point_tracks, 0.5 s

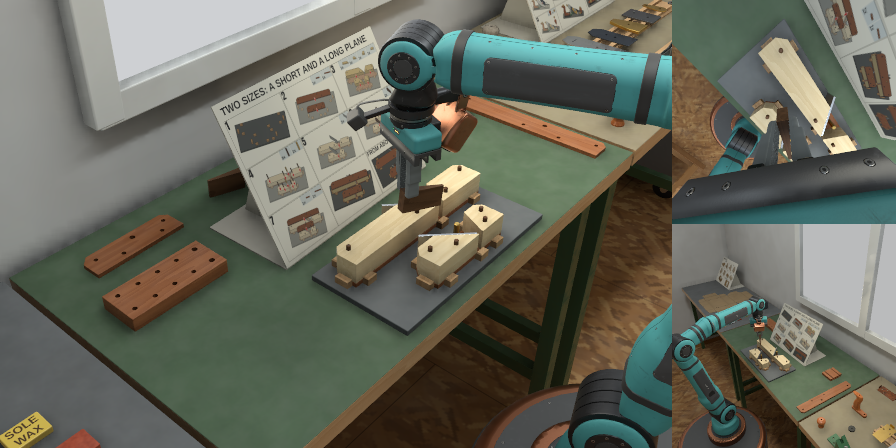R 115 -61 1274, 2 80 60, -42 -54 73, 16. Base. Camera 1730, -1 -80 -60
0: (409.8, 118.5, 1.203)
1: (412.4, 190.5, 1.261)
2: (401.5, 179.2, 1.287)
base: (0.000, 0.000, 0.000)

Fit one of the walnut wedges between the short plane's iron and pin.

0: (438.2, 129.1, 1.242)
1: (434.6, 196.2, 1.305)
2: (432.6, 189.3, 1.321)
